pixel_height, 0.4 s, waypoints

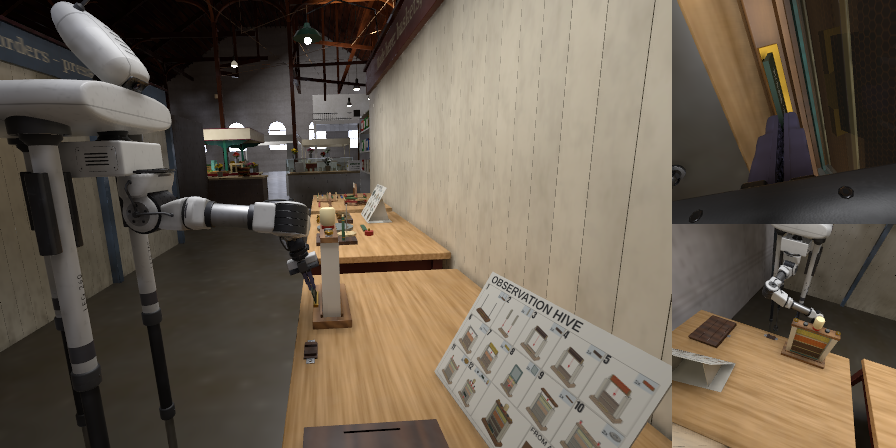R -106 473 1228, 30 95 2, 95 -30 4, 3. Base. Camera 560, -1 19 98, 100 3 0

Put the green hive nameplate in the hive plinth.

R313286083500500496516 B500500500
